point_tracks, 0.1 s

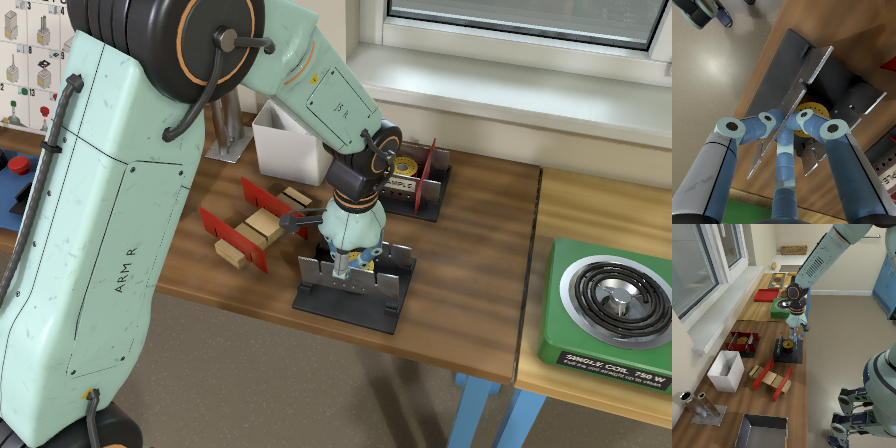R 17 66 909, -6 67 74, 32 -69 65, 0, tips 0 -8 146, 5 5 146, -5 5 145. Base. Camera 1624, -2 -68 -73
0: (352.5, 212.6, 0.820)
1: (344.1, 271.1, 0.903)
2: (348.1, 261.4, 0.916)
3: (0.000, -0.008, 0.146)
4: (0.005, 0.005, 0.146)
5: (-0.005, 0.005, 0.145)
base: (0.000, 0.000, 0.000)

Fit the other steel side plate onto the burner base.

0: (351.0, 213.8, 0.824)
1: (341.2, 277.6, 0.899)
2: (349.1, 258.5, 0.925)
3: (0.000, 0.012, 0.133)
4: (-0.017, -0.010, 0.127)
5: (0.018, -0.011, 0.126)
